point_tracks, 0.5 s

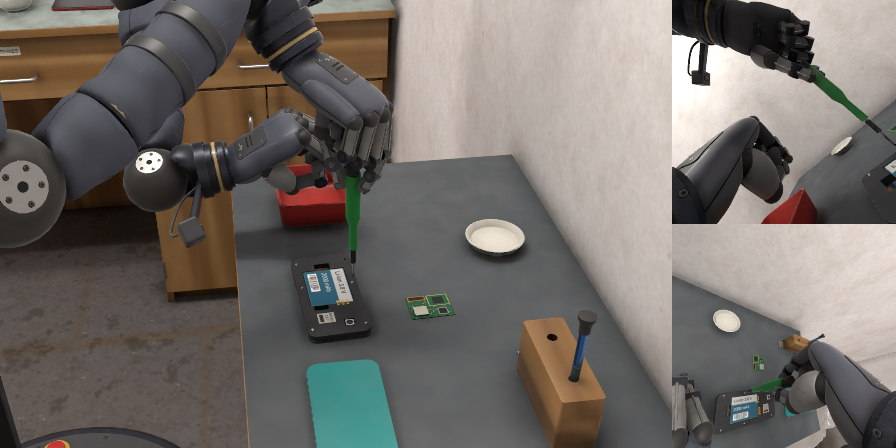R 17 -46 907, -1 90 43, 93 17 -34, 3, tips 16 34 124, 16 59 125, 6 45 63, -10 43 56, -22 42 50. L 11 -63 1042, 84 26 48, -51 71 50, 0, tips 21 -44 80, 18 -48 125, 6 -43 74, -10 -40 67, -22 -39 60. Base. Camera 1489, -1 -83 -56
0: (354.4, 64.3, 0.855)
1: (341.7, 176.4, 0.911)
2: (362.2, 179.9, 0.903)
3: (0.016, 0.034, 0.124)
4: (0.016, 0.059, 0.125)
5: (0.006, 0.045, 0.063)
6: (-0.010, 0.043, 0.056)
7: (-0.022, 0.042, 0.050)
10: (255.6, 138.6, 0.985)
11: (340.4, 176.2, 1.047)
12: (349.0, 163.8, 1.037)
13: (0.021, -0.044, 0.080)
14: (0.018, -0.048, 0.125)
15: (0.006, -0.043, 0.074)
16: (-0.010, -0.040, 0.067)
17: (-0.022, -0.039, 0.060)
base: (0.000, 0.000, 0.000)

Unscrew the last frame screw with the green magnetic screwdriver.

0: (356.1, 65.7, 0.857)
1: (342.6, 177.6, 0.912)
2: (360.1, 181.4, 0.904)
3: (0.018, 0.052, 0.118)
4: (0.019, 0.041, 0.118)
6: (-0.011, 0.042, 0.056)
10: (255.2, 139.0, 0.984)
11: (340.1, 176.5, 1.046)
12: (348.7, 164.1, 1.037)
14: (0.017, -0.048, 0.124)
15: (0.006, -0.043, 0.075)
